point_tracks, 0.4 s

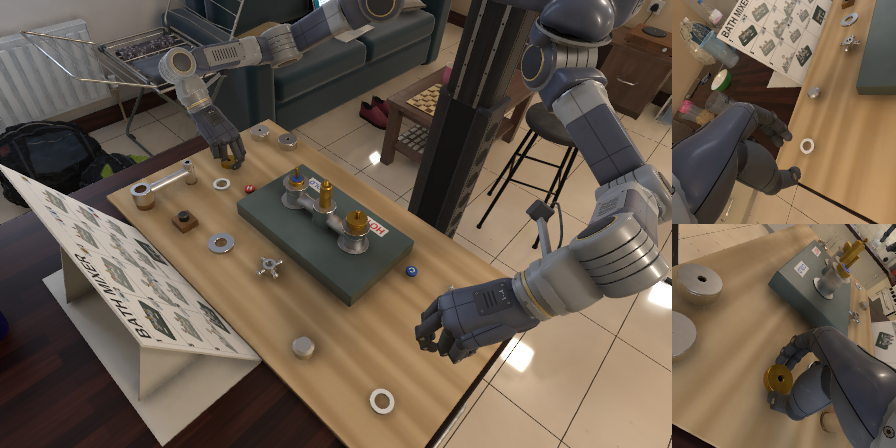R -267 -162 1062, -6 68 73, 78 48 -39, 35, tips 15 22 124, 24 71 125, 7 72 125, -10 40 63, -21 39 57. L 158 159 587, -8 68 72, 100 3 8, 35, tips 15 -22 125, 24 -72 126, 7 -72 126, -10 -40 66, -22 -40 59. Base. Camera 713, 7 -68 -73
0: (221.5, 116.0, 0.975)
1: (220.5, 153.2, 1.073)
2: (235.6, 162.5, 1.052)
3: (0.015, 0.022, 0.124)
4: (0.024, 0.071, 0.125)
5: (0.007, 0.072, 0.125)
6: (-0.010, 0.040, 0.063)
7: (-0.021, 0.039, 0.057)
10: (477.4, 288.4, 0.501)
11: (469.0, 338.6, 0.590)
12: (430.0, 338.1, 0.585)
13: (0.015, -0.022, 0.125)
14: (0.024, -0.072, 0.126)
15: (0.007, -0.072, 0.126)
16: (-0.010, -0.040, 0.066)
17: (-0.022, -0.040, 0.059)
base: (0.000, 0.000, 0.000)

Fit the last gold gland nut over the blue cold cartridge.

0: (225.0, 103.3, 0.936)
1: (225.3, 144.6, 1.030)
2: (237.8, 150.8, 1.016)
3: (0.016, 0.039, 0.120)
4: (0.023, 0.062, 0.123)
5: (0.006, 0.063, 0.122)
6: (-0.010, 0.040, 0.059)
7: (-0.021, 0.040, 0.054)
10: (477.4, 288.2, 0.501)
11: (469.0, 338.4, 0.590)
12: (429.9, 337.9, 0.585)
13: (0.015, -0.021, 0.125)
17: (-0.021, -0.040, 0.059)
